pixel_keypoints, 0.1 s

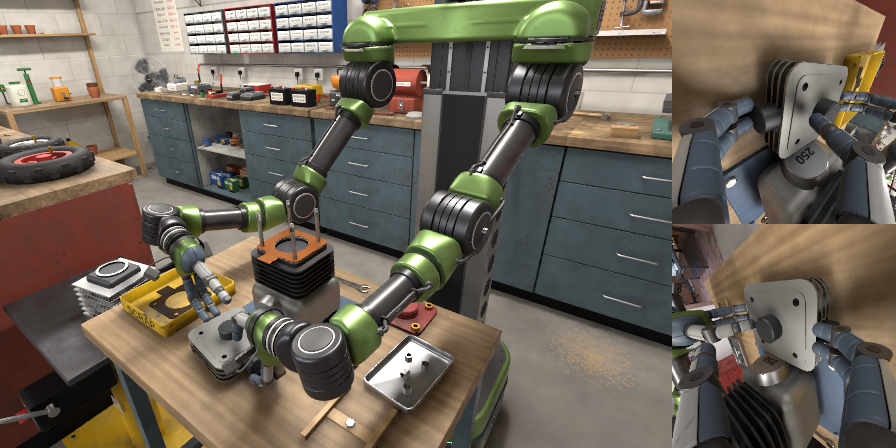R -238 166 758, 49 86 -12, -49 39 78, 108, tips 0 -86 141, 12 39 147, -12 39 146. L -157 232 694, -45 48 75, -55 -81 19, 61, tips 0 37 146, 12 -41 149, -12 -42 147. Base. Camera 549, -4 -90 -44

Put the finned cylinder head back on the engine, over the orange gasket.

R353551500389620505375640489t500501500i500488499m500488499 L434657511402660506420709511t500500500i501512500m500513500 B500500500
